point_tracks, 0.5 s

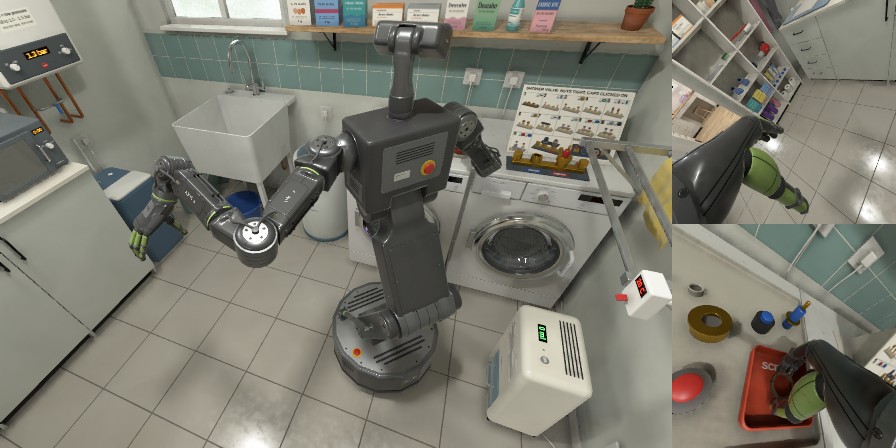R 571 -392 1577, 4 72 69, 68 -53 51, 38, tips 14 18 124, 24 70 125, 6 72 125, -10 41 61, -21 40 55. L -478 48 887, 6 72 69, 80 -45 40, 96, tips 15 12 123, 21 -106 124, 4 -106 125, -13 -107 122, -28 -104 102. Base. Camera 1700, -5 -73 -68
0: (456.8, 119.9, 1.495)
1: (448.5, 145.4, 1.562)
2: (454.3, 140.7, 1.592)
3: (0.014, 0.018, 0.124)
4: (0.024, 0.070, 0.125)
5: (0.006, 0.072, 0.125)
6: (-0.010, 0.041, 0.061)
7: (-0.021, 0.040, 0.055)
10: (141.1, 207.5, 0.805)
11: (182.6, 230.7, 0.911)
12: (139.9, 250.6, 0.864)
13: (0.015, 0.012, 0.123)
14: (0.021, -0.106, 0.124)
15: (0.004, -0.106, 0.125)
16: (-0.013, -0.107, 0.122)
17: (-0.028, -0.104, 0.102)
base: (0.000, 0.000, 0.000)

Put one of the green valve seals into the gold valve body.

0: (458.5, 108.6, 1.458)
1: (449.7, 135.6, 1.524)
2: (456.2, 130.2, 1.558)
3: (0.015, 0.016, 0.124)
4: (0.024, 0.077, 0.125)
5: (0.006, 0.077, 0.125)
6: (-0.010, 0.041, 0.063)
7: (-0.021, 0.039, 0.057)
